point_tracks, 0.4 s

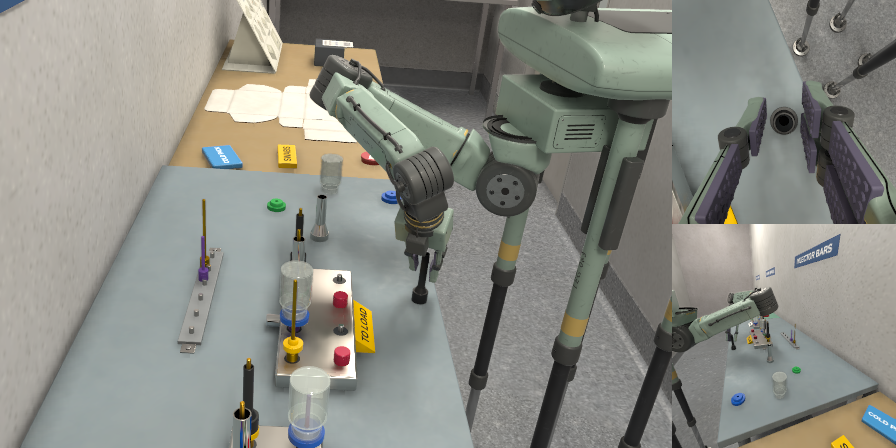R 156 70 1248, 11 57 81, 92 24 -30, 27. Base. Camera 715, 7 -88 -47
0: (423.2, 223.7, 1.150)
1: (411.0, 259.5, 1.255)
2: (436.9, 266.4, 1.241)
base: (0.000, 0.000, 0.000)

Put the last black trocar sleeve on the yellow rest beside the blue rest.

0: (422.3, 230.6, 1.157)
1: (410.2, 265.9, 1.261)
2: (435.9, 272.8, 1.247)
